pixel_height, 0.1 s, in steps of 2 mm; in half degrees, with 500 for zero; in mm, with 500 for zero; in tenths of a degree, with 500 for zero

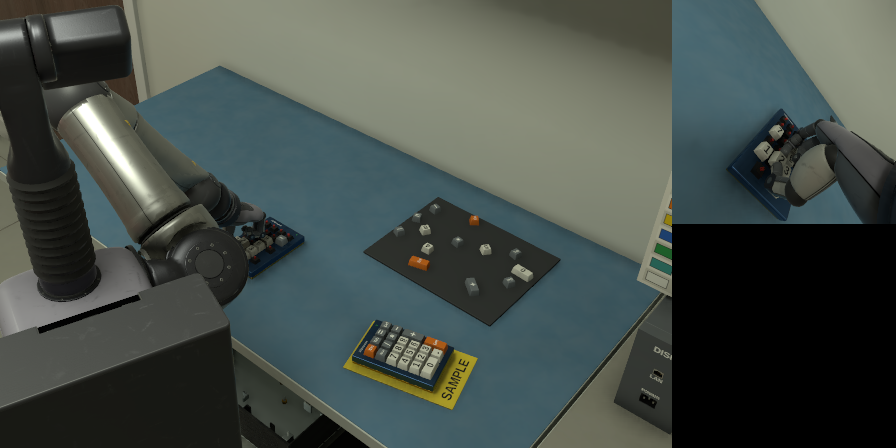R -157 955 1137, 0 100 0, 67 0 74, 6, tips 15 25 91, 15 50 91, 5 37 58, -8 35 51. Base. Camera 1787, 1 62 78, 100 -1 0

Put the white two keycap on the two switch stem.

R245246412500500500498t500501500i500499500m501500501r500500501 B500500500
